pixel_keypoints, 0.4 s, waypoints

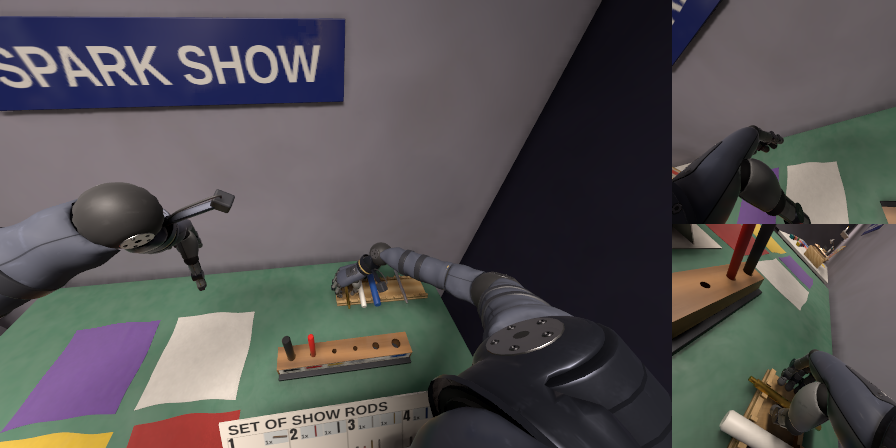R 38 253 819, 0 73 68, -99 7 -8, 28, tips 15 25 124, 21 69 126, 4 68 125, -12 69 122, -28 71 109. L -277 77 449, 0 77 64, 50 56 -66, 96, tips 15 12 123, 21 -106 124, 4 -106 125, -13 -107 122, -28 -104 102. Base. Head -30 40. Camera 1552, 0 -77 -64

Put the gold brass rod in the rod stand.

R511576505515603504505604506t500503500i500497500m500497500r500497500l500497500 L333485499 B500500500
